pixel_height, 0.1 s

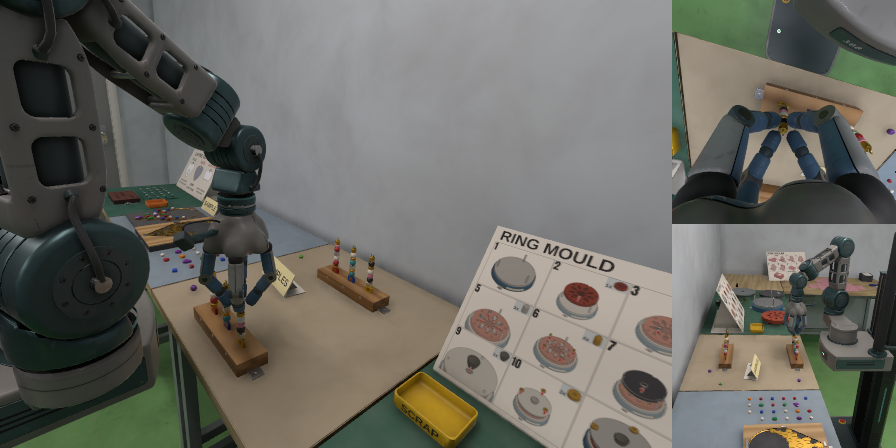R -151 313 510, 0 100 0, -19 0 98, 18, tips 0 -19 157, 19 0 157, 0 19 157, -19 0 157. Base. Camera 442, 2 31 95, 100 -7 0

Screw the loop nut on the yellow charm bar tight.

R239296128500440500499t500501499i500500500m500500500r500500500 B500500500
